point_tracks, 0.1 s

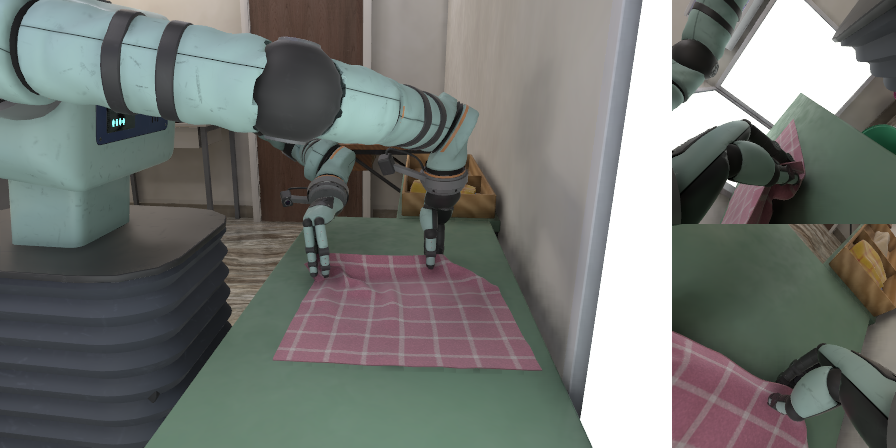R 142 57 757, -8 99 -11, 23 13 96, 2, tips 13 33 103, 17 46 104, 3 50 105. L -26 65 734, 4 99 -13, 11 12 99, 0, tips 10 -34 106, 18 -42 106, 2 -40 106. Base. Camera 297, -1 -96 -29
0: (435.3, 181.9, 0.770)
1: (429.8, 260.6, 0.747)
2: (430.6, 261.4, 0.768)
3: (0.013, 0.033, 0.103)
4: (0.017, 0.046, 0.104)
5: (0.003, 0.050, 0.105)
10: (313.9, 186.4, 0.749)
11: (317.8, 268.3, 0.744)
12: (315.7, 267.8, 0.724)
13: (0.010, -0.034, 0.106)
14: (0.018, -0.042, 0.106)
15: (0.002, -0.040, 0.106)
base: (0.000, 0.000, 0.000)

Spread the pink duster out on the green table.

0: (435.6, 182.4, 0.770)
1: (430.1, 261.2, 0.747)
2: (430.8, 261.9, 0.766)
3: (0.014, 0.038, 0.102)
4: (0.017, 0.044, 0.103)
5: (0.003, 0.049, 0.104)
13: (0.015, -0.058, 0.096)
14: (0.016, -0.027, 0.099)
15: (0.004, -0.033, 0.101)
